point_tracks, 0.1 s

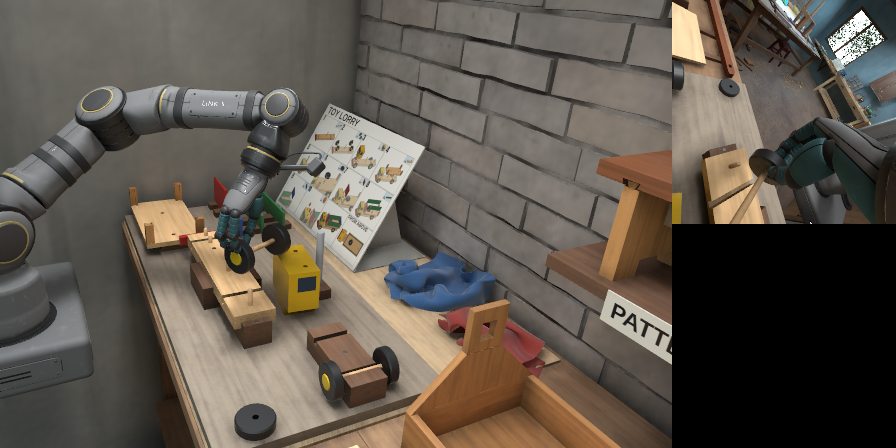R -151 30 877, -12 87 48, -55 34 -76, 11, tips 12 27 104, 17 51 105, 3 51 105. Camera 576, 6 -91 -41
0: (242.6, 172.7, 0.819)
1: (246.3, 238.5, 0.889)
2: (232.8, 245.8, 0.865)
3: (0.012, 0.027, 0.104)
4: (0.017, 0.051, 0.105)
5: (0.003, 0.051, 0.105)

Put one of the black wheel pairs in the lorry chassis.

0: (230.4, 173.0, 0.820)
1: (234.7, 239.9, 0.886)
2: (224.0, 243.6, 0.873)
3: (0.013, 0.040, 0.100)
4: (0.017, 0.044, 0.103)
5: (0.003, 0.046, 0.103)
